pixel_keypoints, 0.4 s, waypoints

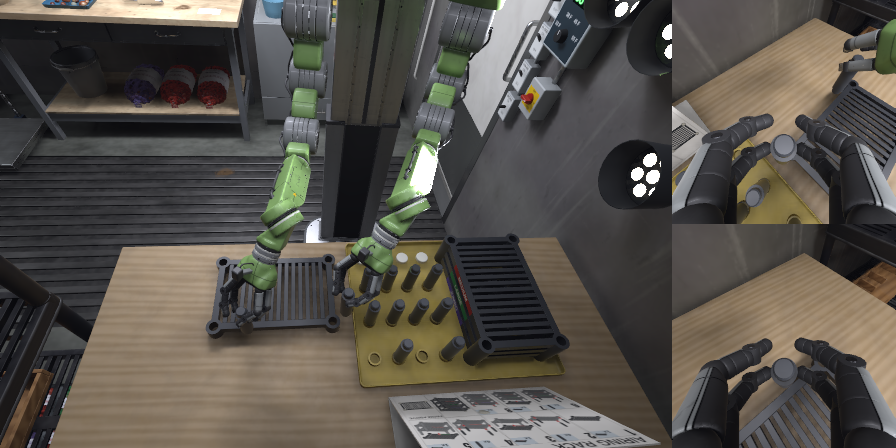R -226 210 794, -43 89 17, -83 -46 30, 24, tips 18 -20 147, 18 20 147, -18 22 147, -18 -22 147. L 25 165 795, -52 83 22, -74 -56 38, 23, tips 18 20 146, 18 -20 147, -18 -22 146, -18 22 147. Base. Camera 947, 7 -61 -79

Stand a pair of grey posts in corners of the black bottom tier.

R390565503373636506361614515t500500500i500501500m500490497r500511497 L521554555489606551505624551t500500500i500500500m500510498r500490497 B500500500
